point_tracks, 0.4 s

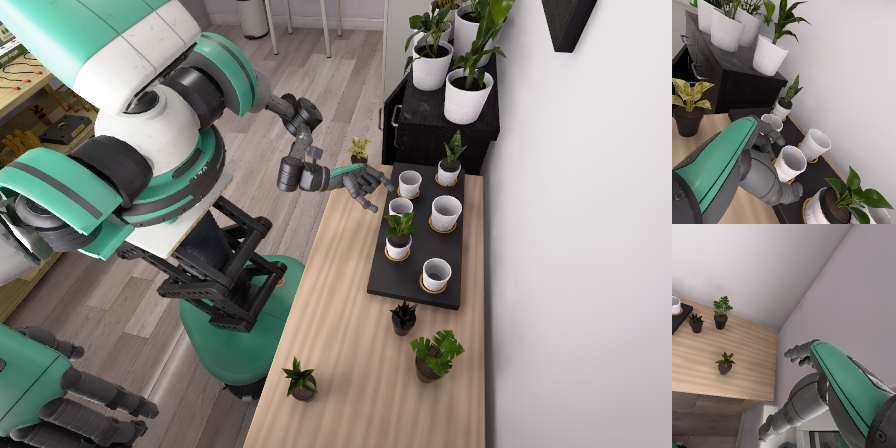R -234 161 352, 14 51 85, 84 38 -37, 96, tips 15 -12 123, 21 106 124, 4 106 125, -13 107 122, -28 104 102. L 108 -65 821, 77 64 1, -55 68 -48, 41, tips 15 -8 124, 15 -85 126, 6 -44 74, -10 -41 66, -21 -39 60. Camera 723, -7 -61 -79
0: (-13.7, 362.3, 0.250)
1: (72.4, 351.8, 0.373)
2: (140.8, 415.3, 0.330)
3: (0.015, -0.012, 0.123)
4: (0.021, 0.106, 0.124)
5: (0.004, 0.106, 0.125)
6: (-0.013, 0.107, 0.122)
7: (-0.028, 0.104, 0.102)
10: (341.4, 163.4, 0.819)
11: (373.9, 204.2, 0.806)
12: (386.5, 187.7, 0.835)
13: (0.015, -0.008, 0.124)
14: (0.015, -0.085, 0.126)
15: (0.006, -0.044, 0.074)
16: (-0.010, -0.041, 0.066)
17: (-0.021, -0.039, 0.060)

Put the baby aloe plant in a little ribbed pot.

0: (-13.5, 362.4, 0.250)
1: (72.5, 351.8, 0.373)
2: (140.8, 415.3, 0.330)
10: (316.7, 190.8, 0.801)
11: (343.5, 237.0, 0.787)
12: (360.6, 220.3, 0.813)
16: (-0.010, -0.040, 0.065)
17: (-0.021, -0.039, 0.059)
